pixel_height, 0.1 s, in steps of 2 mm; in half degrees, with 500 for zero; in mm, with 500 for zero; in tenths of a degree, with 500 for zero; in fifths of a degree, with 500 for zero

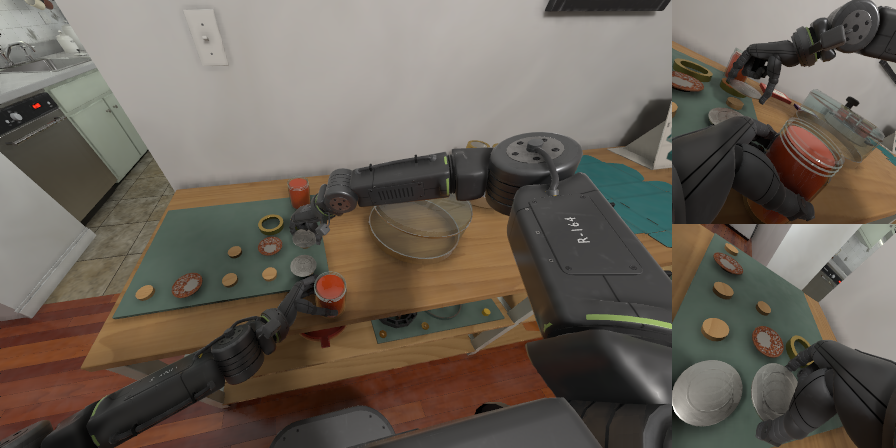R -80 451 400, 0 100 0, -90 0 43, 42, tips 12 4 105, 13 81 106, 5 37 56, -8 35 50, -18 34 45. L -14 468 240, 94 29 17, 17 0 -98, 64, tips 13 0 106, 18 -76 105, 3 -78 105, -11 -76 102, -23 -75 91. Base. Head -11 45. Camera 1276, 0 71 71, 100 0 0

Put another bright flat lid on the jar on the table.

R310240432500499500485t500504500i500496501m500500500r500500500l500500500 L328294404500500500485t502467499i500520499m500510499r501507500l500499500 B500500500
